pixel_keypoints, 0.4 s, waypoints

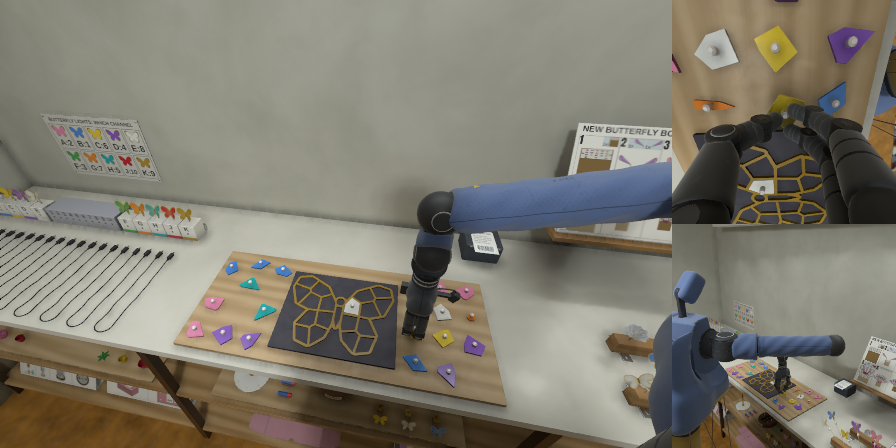R 206 269 815, 1 78 63, -30 60 -74, 3, tips 0 -13 177, 15 13 178, -15 11 178. Head -17 38. Camera 784, 0 -78 -62

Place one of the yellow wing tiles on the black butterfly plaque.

R554594508551635502548640512t500502499i500497499m500500500 E504500
